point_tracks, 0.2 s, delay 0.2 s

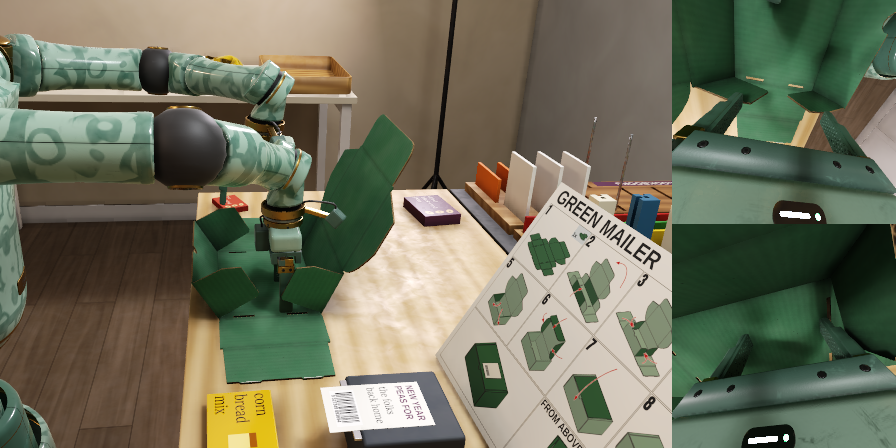R -88 108 1095, -4 92 39, 17 39 -91, 95. L -147 -44 1215, -15 91 38, -98 -8 -20, 109. Base. Camera 542, 4 -92 -39
0: (282.3, 221.2, 1.048)
1: (278.7, 272.1, 1.147)
2: (285.3, 305.3, 1.043)
10: (262.3, 136.0, 1.169)
11: (219.7, 195.9, 1.201)
12: (289.9, 201.8, 1.228)
base: (0.000, 0.000, 0.000)

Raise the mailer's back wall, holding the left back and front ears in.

0: (283.1, 229.7, 1.053)
1: (279.0, 279.8, 1.152)
2: (285.3, 313.6, 1.047)
10: (262.0, 146.7, 1.180)
11: (223.0, 206.3, 1.214)
12: (287.8, 211.4, 1.235)
